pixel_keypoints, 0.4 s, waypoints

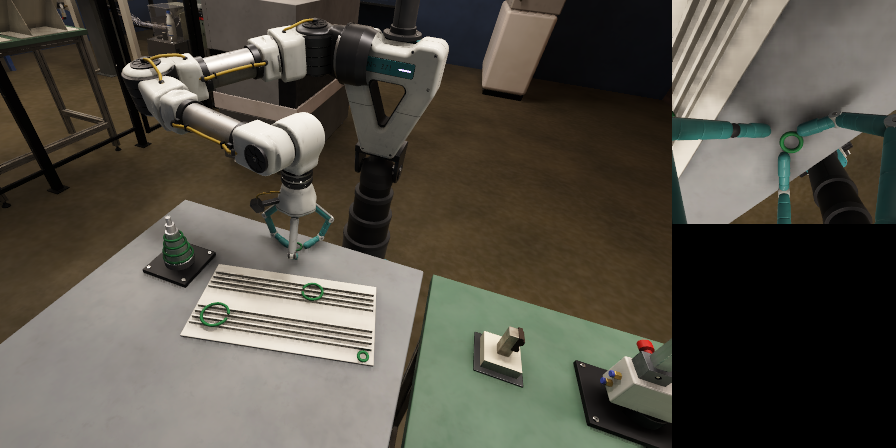R -91 76 771, -8 78 63, 1 -63 78, 35, tips 0 -24 167, 21 12 167, -21 12 167. Camera 530, 8 -77 -63

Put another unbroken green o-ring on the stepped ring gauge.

R460487501458560504461538497t500502500i497498499m503498499
